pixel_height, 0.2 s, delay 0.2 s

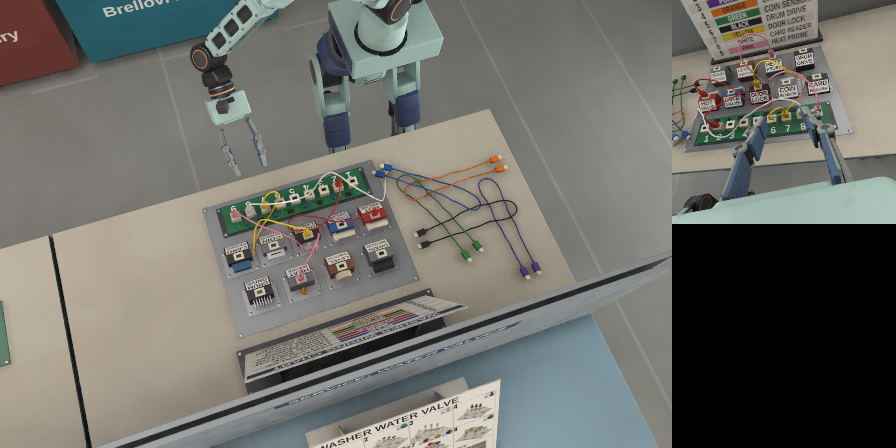R -177 1392 716, 31 66 -69, -90 -2 -43, 58. Base. Camera 1550, 3 93 37, 100 -3 0

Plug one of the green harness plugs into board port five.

R288152203517450511567 B500500500
